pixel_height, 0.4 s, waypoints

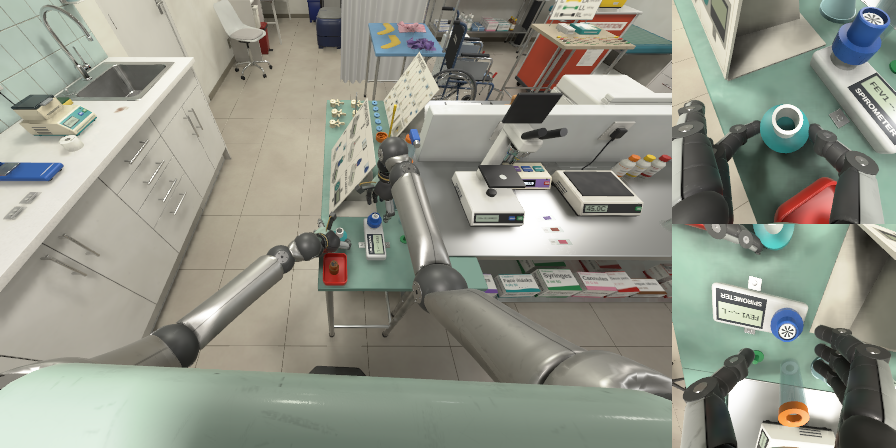R 153 631 527, 1 100 1, -30 0 95, 70, tips 0 -44 145, 23 43 147, 0 44 147, -23 42 146. L 9 729 475, 38 71 60, 85 -1 -53, 50, tips 0 35 145, 23 -91 139, 0 -32 146, -23 -91 139. Base. Camera 759, 0 81 59, 100 0 0

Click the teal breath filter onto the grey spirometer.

R401204165512480490499t500500500i500501500m500500500r500500500 L341228076500496500485t500484496i500510506m500524493r500510506 B500500500
